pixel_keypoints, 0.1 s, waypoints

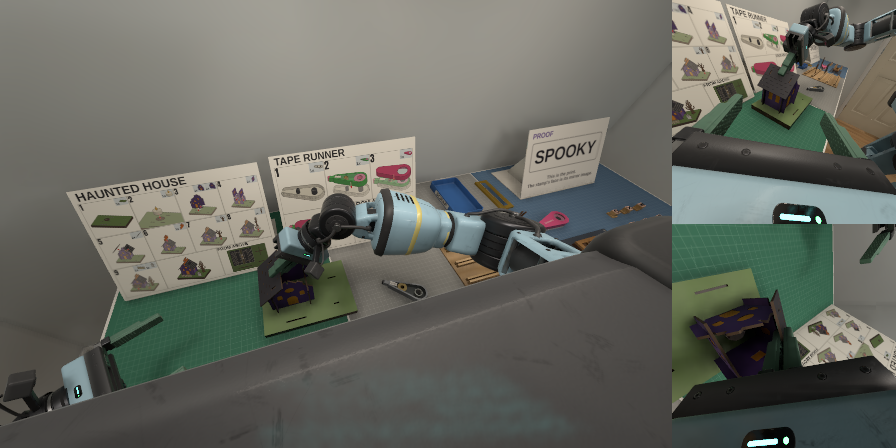R -138 110 550, -68 60 41, -68 -31 -66, 2. L -302 216 425, 72 -43 55, 69 56 -46, 109. Base. Camera 624, 0 -65 -76

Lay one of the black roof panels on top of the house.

R473526502443571499437570507 L242764501 B500500500
